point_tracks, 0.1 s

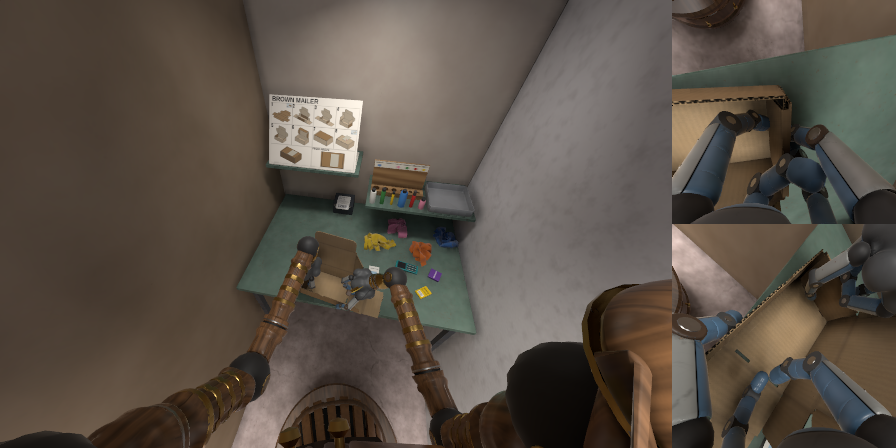R 37 281 998, -61 31 73, 28 -77 57, 142, tips 0 -88 178, -13 0 156, -3 74 179, -46 -2 177. L -140 247 1053, -13 57 81, -90 26 -34, 0, tips 0 7 178, 34 -5 179, 1 29 98, -12 -3 179. Base. Head -8 47. Camera 973, 0 -68 -74
0: (362.1, 282.8, 0.911)
1: (338.3, 303.7, 0.952)
2: (347.9, 269.7, 1.044)
3: (0.000, -0.088, 0.178)
4: (-0.013, 0.000, 0.156)
5: (-0.003, 0.074, 0.179)
6: (-0.046, -0.002, 0.177)
10: (306.0, 264.7, 0.956)
11: (303.2, 276.2, 1.050)
12: (307.2, 274.7, 1.056)
13: (0.000, 0.007, 0.178)
14: (0.034, -0.005, 0.179)
15: (0.001, 0.029, 0.098)
16: (-0.012, -0.003, 0.179)
base: (0.000, 0.000, 0.000)
head: (-0.145, 0.828)

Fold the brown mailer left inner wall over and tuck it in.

0: (362.0, 284.1, 0.916)
1: (338.5, 303.2, 0.960)
2: (347.0, 272.4, 1.044)
3: (0.000, -0.087, 0.178)
5: (-0.004, 0.059, 0.178)
6: (-0.063, -0.003, 0.180)
10: (305.0, 264.1, 0.952)
11: (303.0, 276.0, 1.045)
12: (307.1, 274.5, 1.052)
13: (0.000, -0.014, 0.163)
14: (0.026, 0.007, 0.177)
15: (0.001, 0.026, 0.111)
16: (-0.006, 0.000, 0.176)
